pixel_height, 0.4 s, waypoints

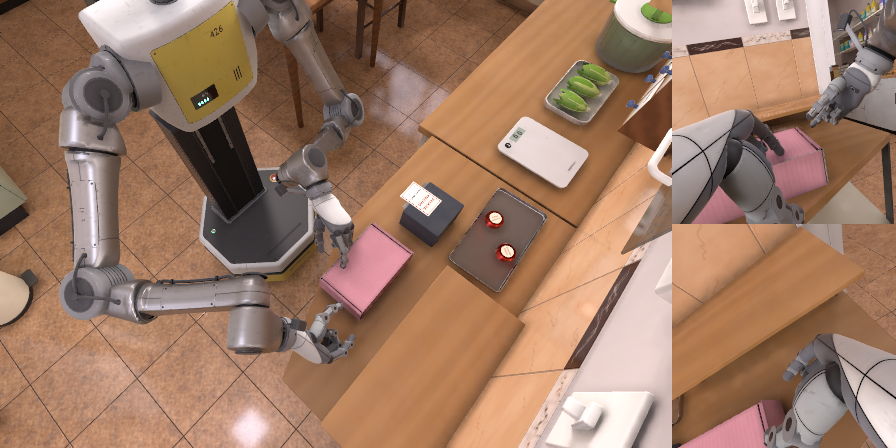R 12 818 141, 62 49 61, 31 57 -77, 42, tips 12 11 134, 17 91 136, 7 47 80, -11 43 72. L -19 838 308, -3 81 -59, -69 41 60, 45, tips 12 -9 134, 16 -93 135, 7 -47 80, -11 -44 71. Base. Camera 896, -1 90 43, 100 1 0

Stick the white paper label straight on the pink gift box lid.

R342314116488488496519t499487500i500512500m500500500r500500500 L339236097497497491481t502487500i500514500m500500500r500501500 B500500500
